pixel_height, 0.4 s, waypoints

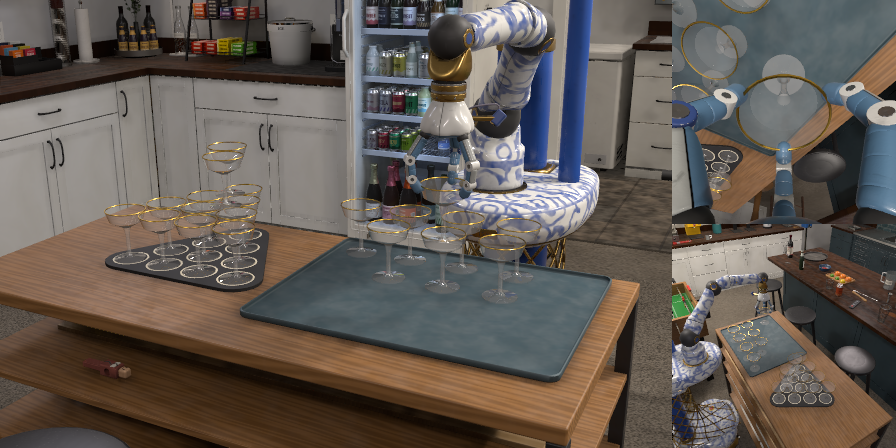R 183 385 1398, -1 100 1, -40 0 -92, 76, tips 0 -45 146, 40 23 146, -41 23 146. Base. Camera 633, -1 31 95, 100 2 0

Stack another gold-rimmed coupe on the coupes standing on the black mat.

R444183248499500500486t500508499i487493498m513493497 B500486500
